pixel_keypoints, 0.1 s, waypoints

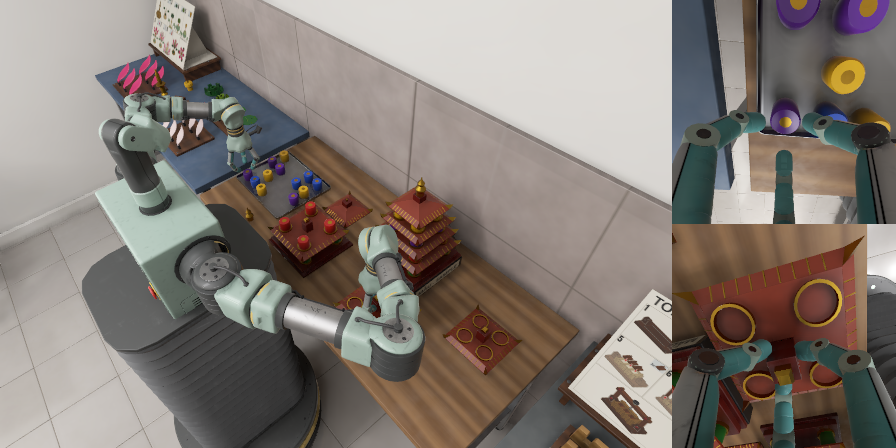R 110 206 1164, 6 68 73, -99 -4 12, 25, tips 0 -22 146, 17 10 145, -18 10 146. L -343 -222 1661, 6 67 74, 95 18 -24, 41, tips 0 29 146, 25 -14 146, -25 -14 146. Base. Camera 1118, -6 -68 -73

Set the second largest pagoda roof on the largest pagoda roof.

R520532534526575533515573531t500514494i486491493m515488491 L402372500415413500403409499t500500500i500500500m501500500 B500500500
